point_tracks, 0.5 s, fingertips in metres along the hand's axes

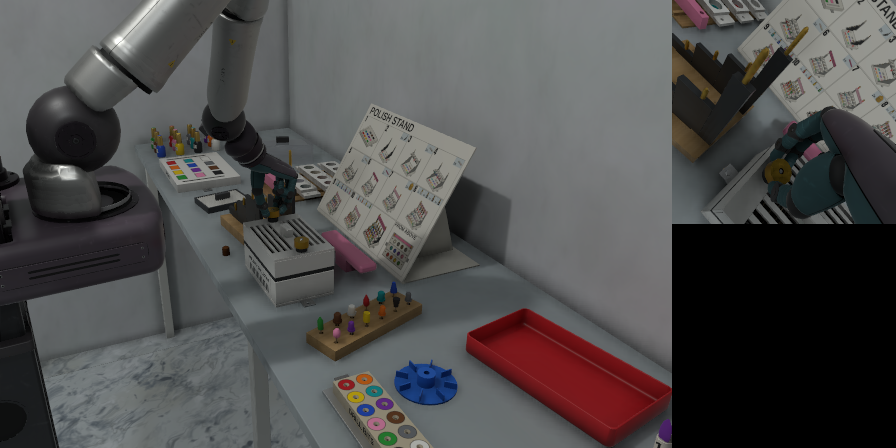R -129 -31 1243, -1 92 40, 72 -27 64, 18, tips 13 29 124, 25 61 126, 6 63 125, -10 42 56, -22 41 51. Base. Camera 599, 1 -92 -40
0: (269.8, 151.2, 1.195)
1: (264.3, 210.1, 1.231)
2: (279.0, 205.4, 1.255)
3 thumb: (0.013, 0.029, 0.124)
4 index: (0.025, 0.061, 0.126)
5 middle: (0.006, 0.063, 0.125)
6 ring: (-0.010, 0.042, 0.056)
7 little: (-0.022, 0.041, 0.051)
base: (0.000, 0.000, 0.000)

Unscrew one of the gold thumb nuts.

0: (269.1, 151.3, 1.193)
1: (273.3, 209.8, 1.231)
2: (269.1, 205.8, 1.251)
3 thumb: (0.016, 0.053, 0.115)
4 index: (0.021, 0.047, 0.121)
5 middle: (0.006, 0.052, 0.121)
6 ring: (-0.010, 0.043, 0.056)
7 little: (-0.021, 0.041, 0.051)
